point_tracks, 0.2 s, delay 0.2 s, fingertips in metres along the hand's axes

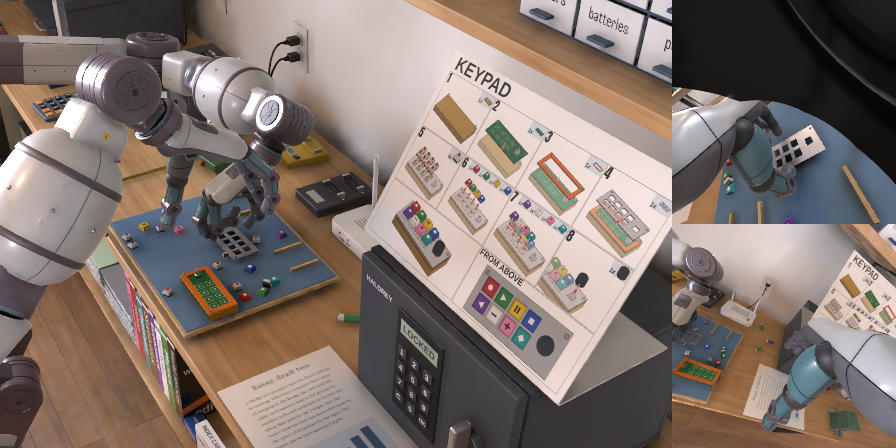R -172 -23 1214, -1 82 57, 92 -22 34, 119, tips 21 -14 152, 30 130 154, 6 130 155. L -207 14 1662, -2 82 57, 82 -31 48, 37, tips 22 -19 141, 23 -97 143, 9 -54 93. Camera 1018, 1 -82 -57
0: (209.6, 133.8, 1.146)
1: (168.3, 217.5, 1.191)
2: (261.1, 197.0, 1.238)
3 thumb: (0.021, -0.014, 0.152)
4 index: (0.030, 0.130, 0.154)
5 middle: (0.006, 0.130, 0.155)
10: (226.6, 178.0, 1.594)
11: (242.6, 225.4, 1.676)
12: (217.2, 234.4, 1.649)
13 thumb: (0.022, -0.019, 0.141)
14 index: (0.023, -0.097, 0.143)
15 middle: (0.009, -0.054, 0.093)

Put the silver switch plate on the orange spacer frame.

0: (209.7, 134.0, 1.146)
1: (168.4, 217.7, 1.191)
2: (261.3, 197.1, 1.238)
10: (226.8, 185.9, 1.606)
11: (242.5, 232.6, 1.687)
12: (217.6, 241.6, 1.660)
15 middle: (0.009, -0.054, 0.092)
